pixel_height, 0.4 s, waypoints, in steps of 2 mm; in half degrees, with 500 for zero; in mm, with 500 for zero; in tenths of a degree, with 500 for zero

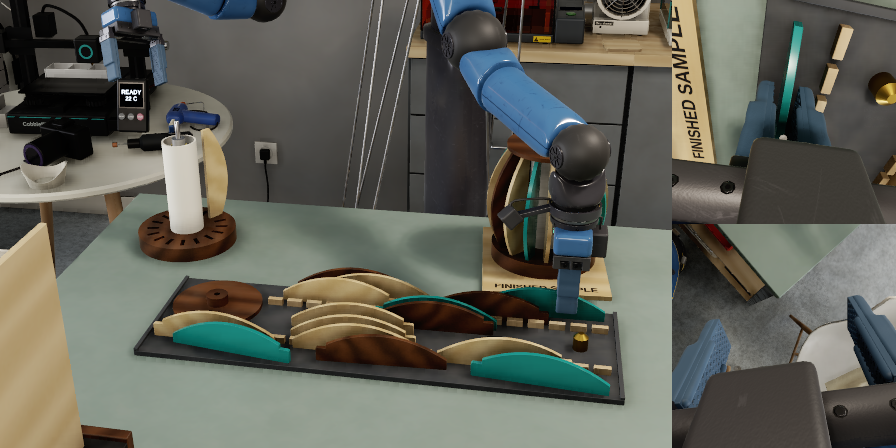R -379 521 1728, 14 85 -51, -66 -31 -69, 94. L 310 696 1180, 0 100 0, -21 0 -98, 17. Base. Camera 1593, -1 43 90, 100 2 0

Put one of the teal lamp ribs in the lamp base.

R137075536 L566299448500500500483 B500500500
